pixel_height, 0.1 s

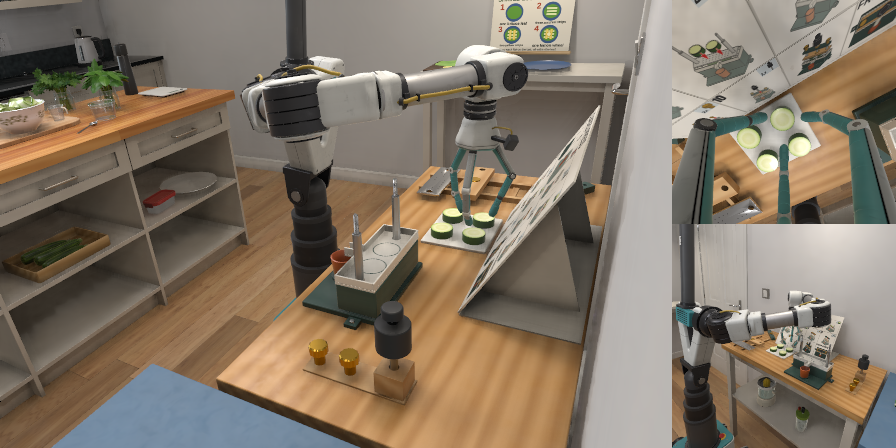R 252 465 942, 0 100 0, -100 0 0, 58, tips 0 -35 199, 31 18 199, -30 18 200. Base. Camera 539, -3 44 89, 100 8 0

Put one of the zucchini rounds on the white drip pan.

R474213071500499500501t500500500i501500500m500500500 B500500500
